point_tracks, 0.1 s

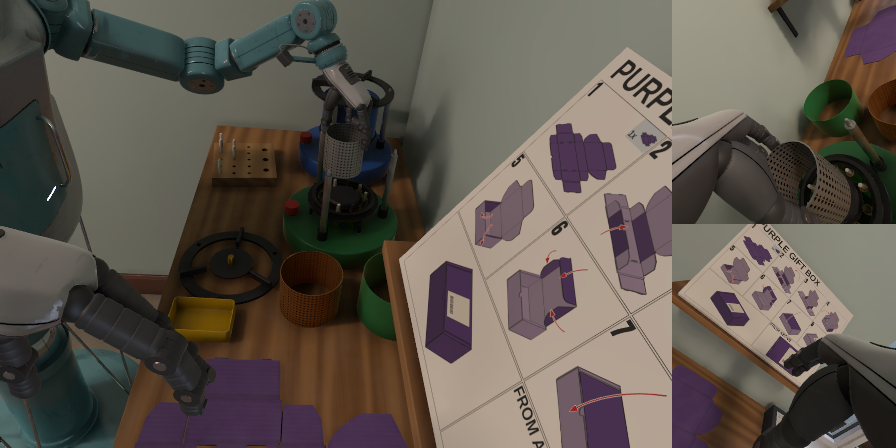R -138 94 285, 20 78 60, 97 -8 -21, 96, tips 15 -12 123, 21 106 124, 4 106 125. L 20 -174 942, -10 77 63, -83 -41 37, 51, tips 15 -1 125, 15 -91 126, 6 -44 67. Base. Camera 710, 10 -77 -63
0: (-26.2, 223.3, 0.213)
1: (23.0, 380.7, 0.297)
2: (192.2, 378.0, 0.272)
3: (0.015, -0.012, 0.123)
4: (0.021, 0.106, 0.124)
5: (0.004, 0.106, 0.125)
10: (352.4, 76.7, 0.866)
11: (330.2, 129.1, 0.955)
12: (360.2, 141.4, 0.929)
13: (0.015, -0.001, 0.125)
14: (0.015, -0.091, 0.126)
15: (0.006, -0.044, 0.067)
base: (0.000, 0.000, 0.000)

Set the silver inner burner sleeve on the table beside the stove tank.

0: (-26.4, 223.1, 0.213)
1: (22.8, 380.6, 0.297)
2: (192.0, 377.8, 0.272)
10: (346.0, 48.7, 0.838)
11: (328.4, 105.8, 0.928)
12: (349.9, 116.7, 0.901)
13: (0.015, -0.021, 0.125)
14: (0.016, -0.070, 0.125)
15: (0.006, -0.044, 0.065)
